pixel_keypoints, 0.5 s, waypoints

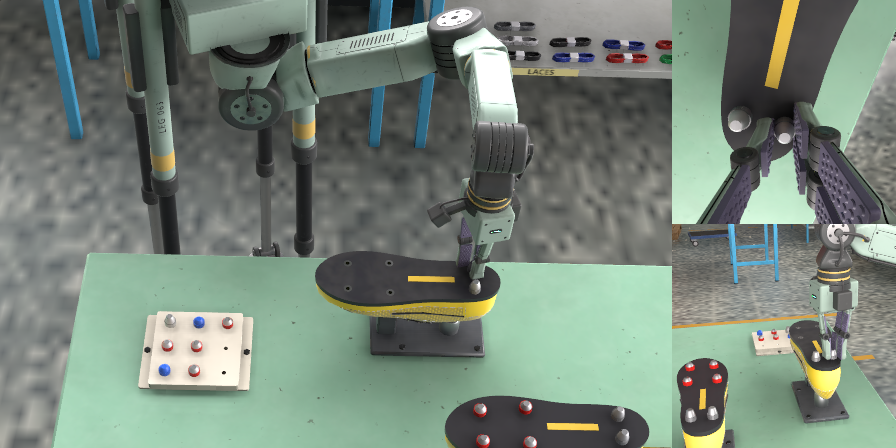R 208 58 1683, -4 65 76, -24 -74 63, 15. Base. Camera 1460, 4 -65 -76

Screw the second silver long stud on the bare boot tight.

R647477500629563503642548497 B500500500
